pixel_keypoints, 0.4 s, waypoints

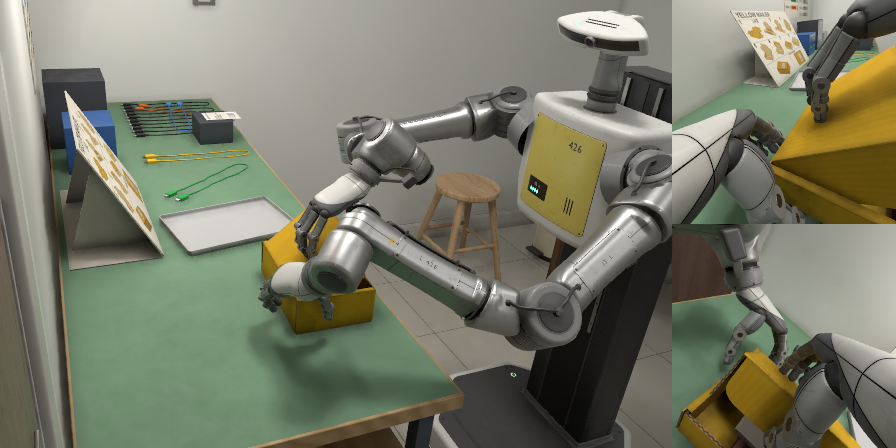R -11 49 1213, -14 90 40, -84 11 -53, 72, tips 11 6 134, 25 94 136, 7 94 135, -11 94 131. L -58 146 1166, 13 61 78, 91 24 -33, 85, tips 10 -1 134, 25 -101 135, 7 -102 135, -11 -102 131. Base. Camera 1510, 7 -89 -44

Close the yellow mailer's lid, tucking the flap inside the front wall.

R509466515513548509479553513t501505501i500499500m500500500r500499500 L456563500494630499442604501t500500500i500500500m500500500r500500500 B500500500
